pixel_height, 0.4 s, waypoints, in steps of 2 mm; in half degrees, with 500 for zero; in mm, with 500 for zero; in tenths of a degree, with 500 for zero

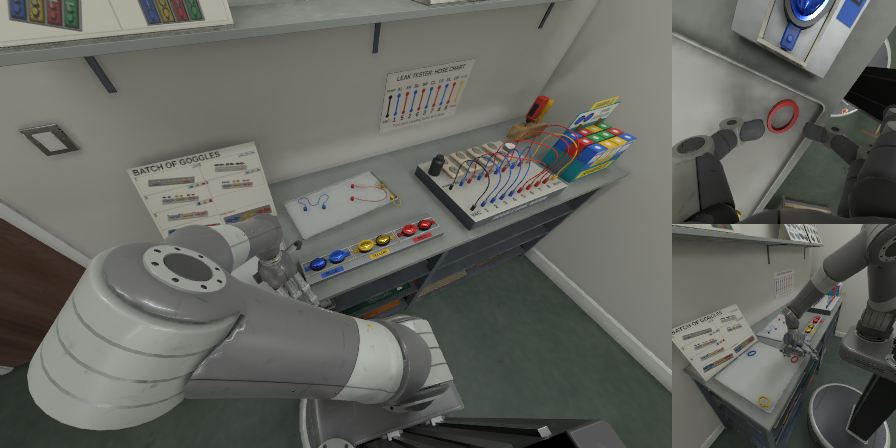R -167 740 327, 5 100 -5, 72 -7 -70, 47, tips 0 -36 158, 30 125 157, 0 34 160, -30 124 157. Base. Camera 1592, 0 78 62, 100 0 0

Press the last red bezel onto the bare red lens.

R284289416500499500501i500500500m500500500r500499500 B500500500
